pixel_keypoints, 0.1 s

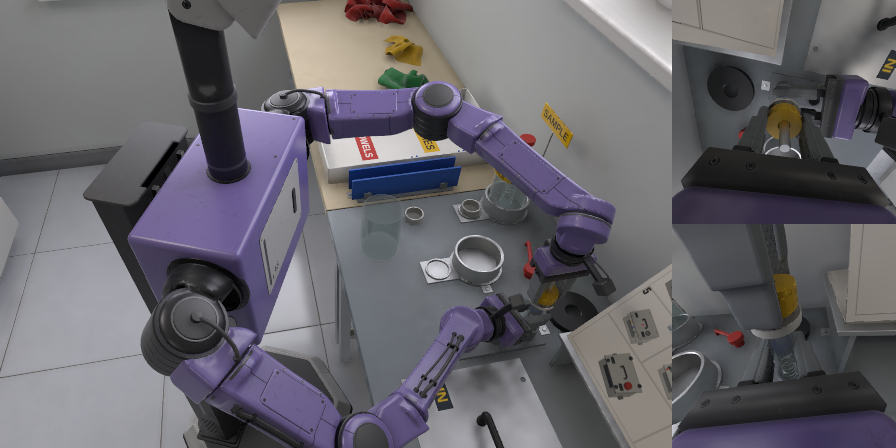R 420 184 1019, 88 -8 46, 39 68 -62, 31. L 416 135 963, 0 68 74, -98 14 -13, 44. Base. Camera 962, 0 -67 -74

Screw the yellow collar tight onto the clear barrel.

R657644500691617498705642502 L728543500693595511723605490 B500500500
